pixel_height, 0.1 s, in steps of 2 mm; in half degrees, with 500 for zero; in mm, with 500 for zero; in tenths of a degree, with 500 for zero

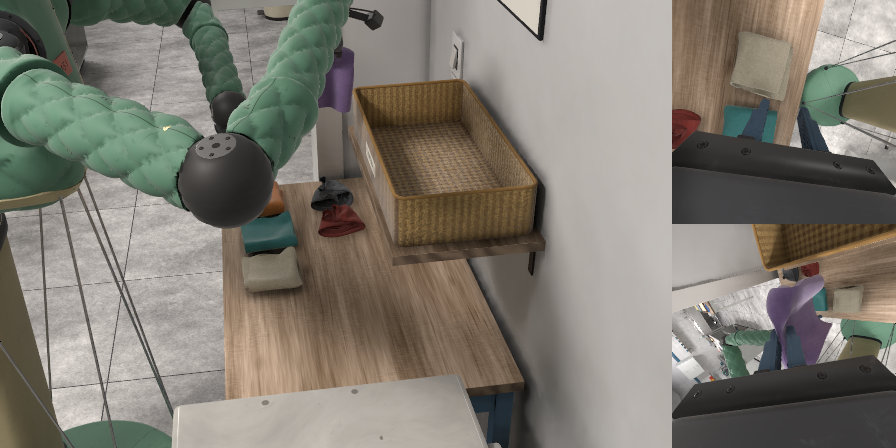R -42 535 1514, -9 75 65, 10 66 -75, 9. L -250 931 1645, 5 93 -37, -99 0 -14, 40. Base. Camera 1871, -2 52 86, 100 3 0

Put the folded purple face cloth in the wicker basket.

R340040674497500499497 L239201470 B500500500
